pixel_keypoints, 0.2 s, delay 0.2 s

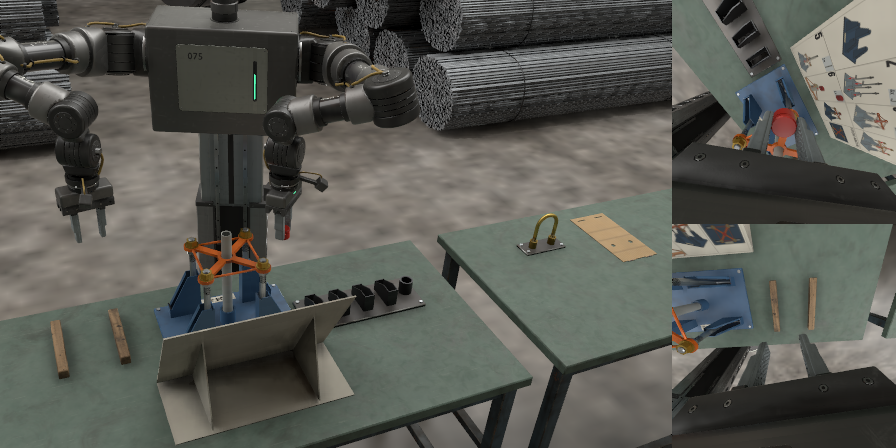R -546 21 1582, -7 84 54, -84 25 -49, 42. L -124 14 1666, -6 84 54, -31 49 -81, 31. Base. Camera 1230, 7 -84 -54

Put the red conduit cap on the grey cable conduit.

R249443500 L404403491403475499406469484 B500500500
